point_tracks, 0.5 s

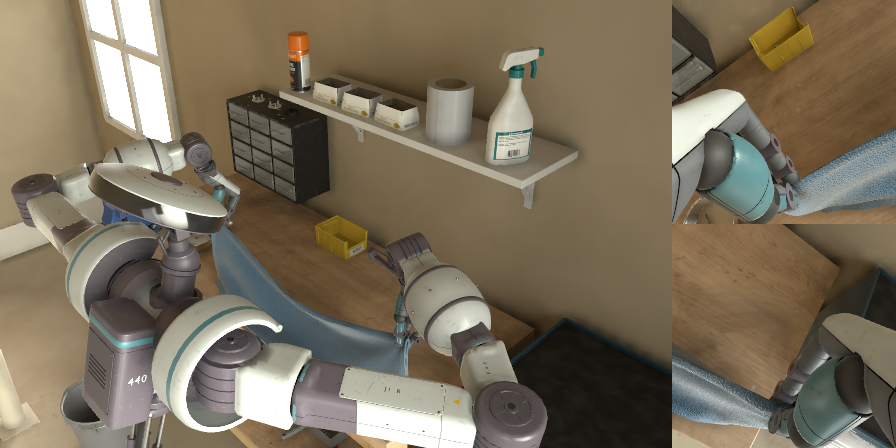R 162 269 1562, -27 94 22, 69 2 73, 0, tips 21 42 154, 30 61 155, 7 59 153. L -358 -11 2069, -20 93 30, -71 7 -70, 0, tips 20 -43 154, 30 -62 155, 5 -62 153. Camera 1255, -3 -86 -50
0: (418.8, 290.8, 1.535)
1: (401.0, 337.7, 1.555)
2: (406.2, 336.9, 1.569)
3: (0.021, 0.042, 0.154)
4: (0.030, 0.061, 0.155)
5: (0.007, 0.059, 0.153)
10: (226.2, 182.8, 2.033)
11: (217.7, 219.6, 2.062)
12: (223.0, 219.1, 2.076)
13: (0.020, -0.043, 0.154)
14: (0.030, -0.062, 0.155)
15: (0.005, -0.062, 0.153)

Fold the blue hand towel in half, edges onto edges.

0: (440.0, 304.7, 1.625)
1: (422.0, 348.9, 1.641)
2: (426.7, 348.2, 1.656)
3: (0.026, 0.079, 0.138)
4: (0.028, 0.038, 0.144)
5: (0.007, 0.052, 0.148)
10: (251.3, 197.8, 2.124)
11: (241.2, 232.7, 2.149)
12: (246.1, 232.5, 2.163)
13: (0.026, -0.079, 0.138)
14: (0.028, -0.038, 0.143)
15: (0.007, -0.053, 0.148)
